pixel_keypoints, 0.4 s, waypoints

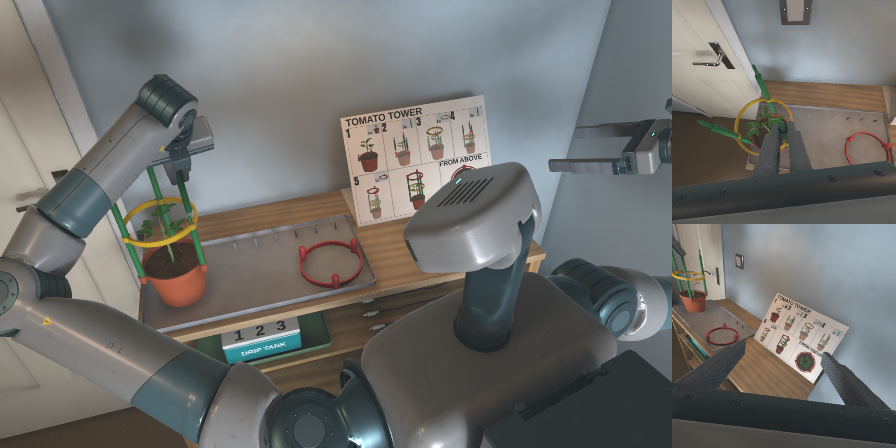R 478 -155 1006, -67 -8 74, 64 -56 52, 128. L -313 -96 978, -23 32 92, 88 -33 34, 12. Base. Camera 881, -5 -77 -63

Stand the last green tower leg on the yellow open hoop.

R796383501 L338388500347427498337432502 B500500500
